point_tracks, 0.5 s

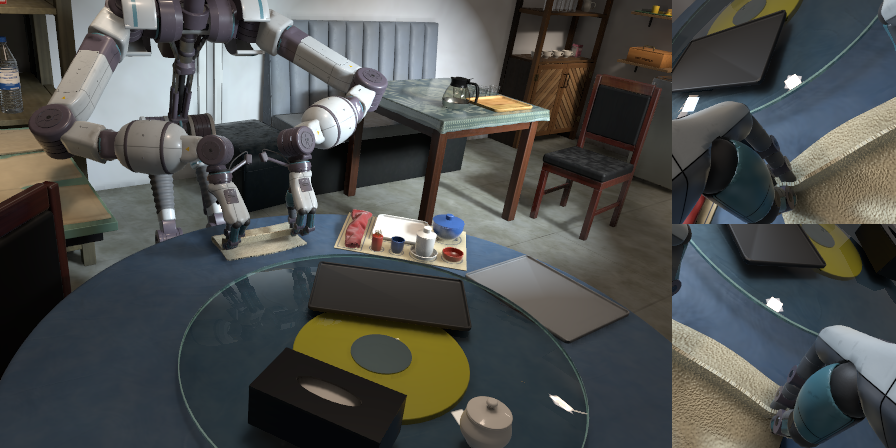R -286 47 1590, -22 78 59, 51 60 -61, 0, tips 21 45 154, 30 62 155, 7 61 154. L -119 13 1693, -21 78 59, -50 -60 62, 0, tips 22 -48 152, 30 -67 154, 5 -65 152. Base. Camera 794, 9 -90 -43
0: (235.4, 205.3, 1.520)
1: (228.9, 238.0, 1.596)
2: (231.8, 242.6, 1.584)
3: (0.021, 0.045, 0.154)
4: (0.030, 0.062, 0.155)
5: (0.007, 0.061, 0.154)
10: (301.5, 194.2, 1.623)
11: (292.6, 225.5, 1.699)
12: (295.8, 229.7, 1.687)
13: (0.022, -0.048, 0.152)
14: (0.030, -0.067, 0.154)
15: (0.005, -0.065, 0.152)
base: (0.000, 0.000, 0.000)

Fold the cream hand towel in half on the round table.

0: (236.5, 209.3, 1.516)
1: (229.8, 241.4, 1.594)
2: (232.7, 246.1, 1.581)
3: (0.024, 0.071, 0.145)
4: (0.029, 0.046, 0.148)
5: (0.006, 0.054, 0.150)
10: (302.8, 197.4, 1.619)
11: (293.6, 228.4, 1.697)
12: (296.8, 232.6, 1.684)
13: (0.023, -0.066, 0.145)
14: (0.029, -0.055, 0.149)
15: (0.006, -0.062, 0.151)
